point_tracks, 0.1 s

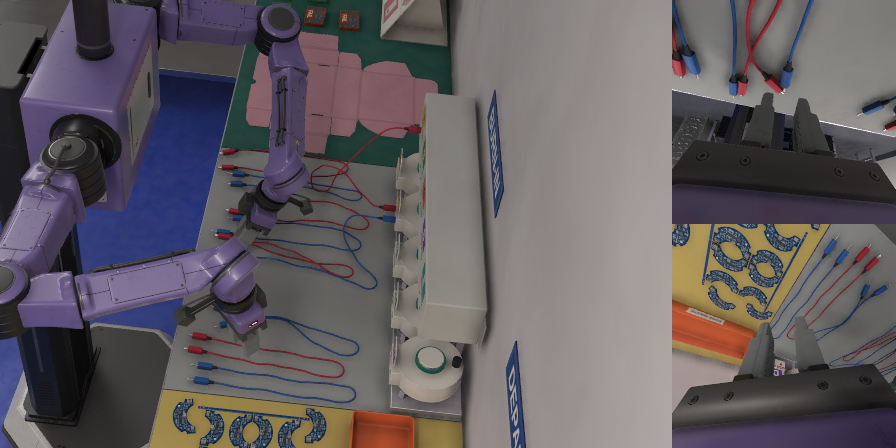R -154 197 1637, 5 64 77, -58 -61 54, 27. L -200 31 2044, -49 63 60, 3 70 -71, 26. Base. Camera 2329, 9 -71 -70
0: (235.0, 298.7, 1.545)
1: (251.5, 348.8, 1.625)
2: (236.8, 330.3, 1.650)
10: (266.0, 201.1, 1.973)
11: (240.3, 245.5, 2.028)
12: (241.1, 230.1, 2.061)
base: (0.000, 0.000, 0.000)

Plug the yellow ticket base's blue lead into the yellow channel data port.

0: (235.0, 298.6, 1.545)
1: (251.5, 348.8, 1.625)
2: (236.8, 330.2, 1.650)
10: (266.5, 201.8, 1.973)
11: (240.3, 246.0, 2.029)
12: (241.1, 230.5, 2.061)
